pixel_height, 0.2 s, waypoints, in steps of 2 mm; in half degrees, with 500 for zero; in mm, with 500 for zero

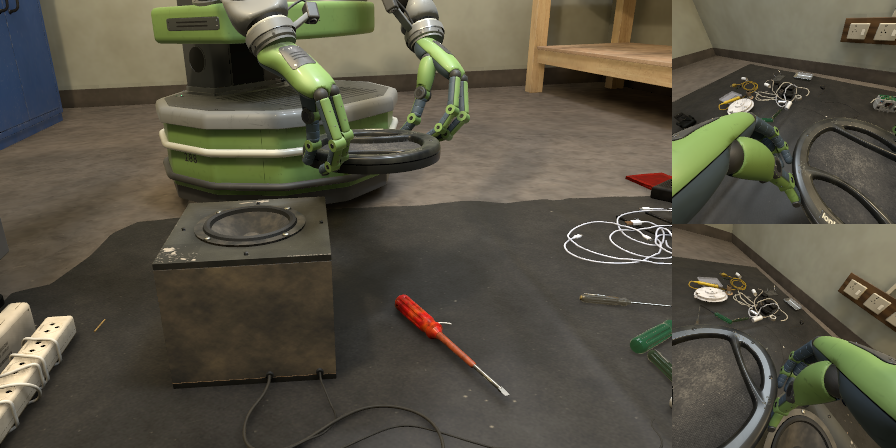R -30 183 726, 6 99 13, 58 7 -81, 36, tips 15 15 146, 23 66 144, 6 66 144. L 127 182 877, -35 90 -26, -77 -12 62, 36, tips 15 -15 146, 23 -67 144, 6 -66 143. Camera 453, -1 36 93, 100 4 0

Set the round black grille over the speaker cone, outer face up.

R294165132500500500501t503500500i500500500m500499500 L397136133500500501501t503501500i500501500m500500500
